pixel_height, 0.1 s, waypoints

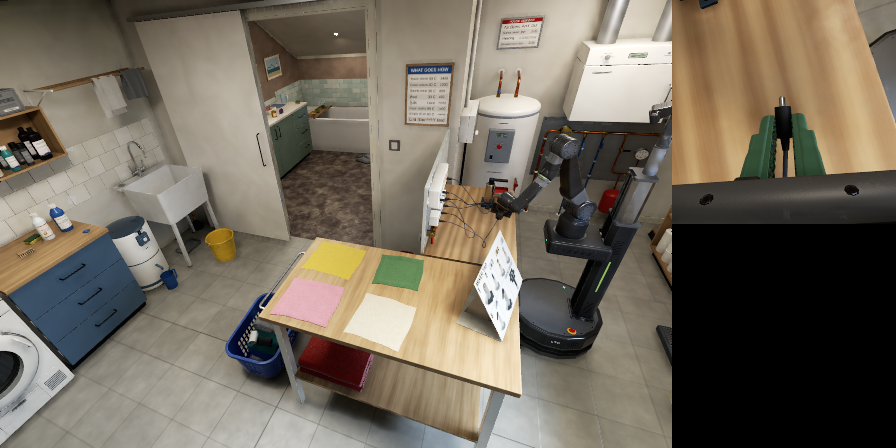R 884 1182 1683, 18 85 50, 83 14 -54, 13. Base. Camera 1252, -5 56 83, 100 9 0

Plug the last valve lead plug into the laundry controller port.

R502207153500471497487 B500500500
